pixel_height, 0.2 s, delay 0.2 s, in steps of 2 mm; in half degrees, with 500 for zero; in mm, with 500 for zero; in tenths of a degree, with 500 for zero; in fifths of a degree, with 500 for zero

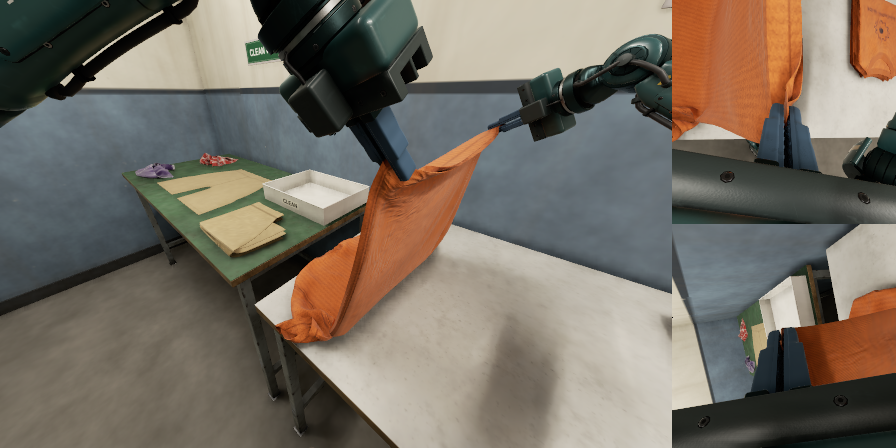R 371 67 560, -31 49 82, 41 84 -35, 3. L 63 64 227, 59 78 19, 60 -27 -75, 3. Base. Head -5 30. Camera 1264, 0 50 87, 100 0 0

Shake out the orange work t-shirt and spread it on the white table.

R512149577501503500497 L432218579497502503502 B500500500 E500500
